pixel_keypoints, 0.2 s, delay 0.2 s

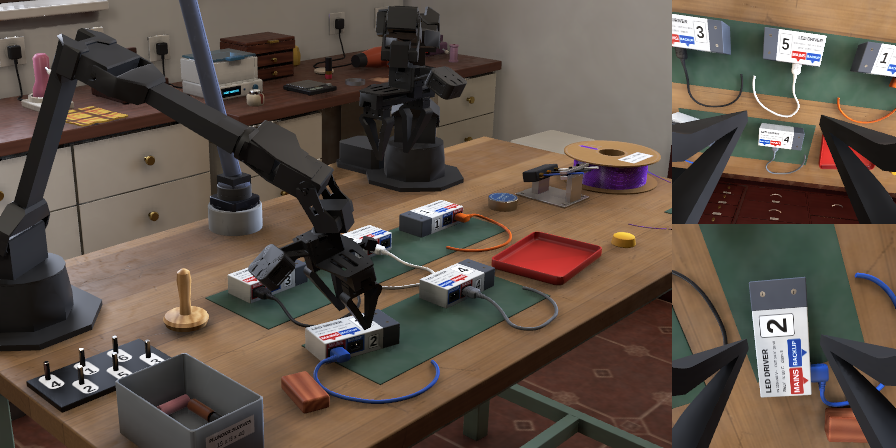R 20 121 1265, 23 86 46, 49 31 -81, 66. L 94 -118 1476, -3 94 33, 66 -23 71, 66. Camera 606, 0 -94 -35

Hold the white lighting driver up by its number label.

R498551514504644512535679512 L562276500574381500541395500
